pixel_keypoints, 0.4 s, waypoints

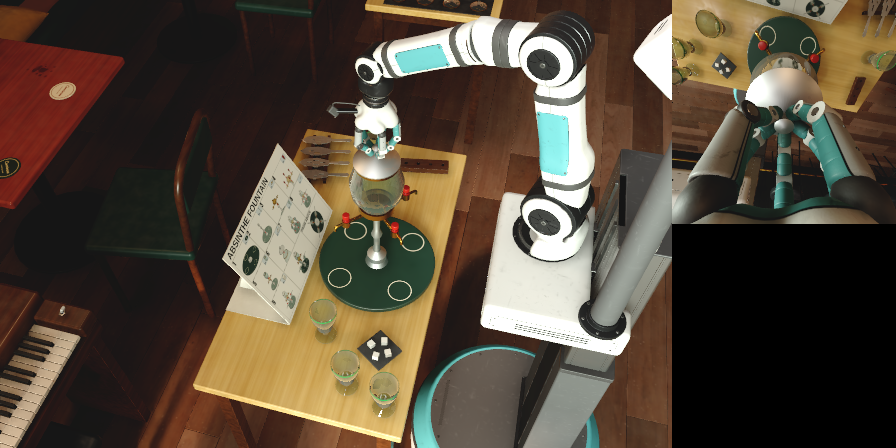R 97 -182 1594, 5 62 78, 85 -44 30, 18, tips 0 -16 146, 16 -4 146, 10 14 146, -10 15 147, -17 -5 146. Base. Camera 1609, -5 -62 -78

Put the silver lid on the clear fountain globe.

R539329500531391500547380501t500499500i501500500m500501500r500501500l499500500 B500499500
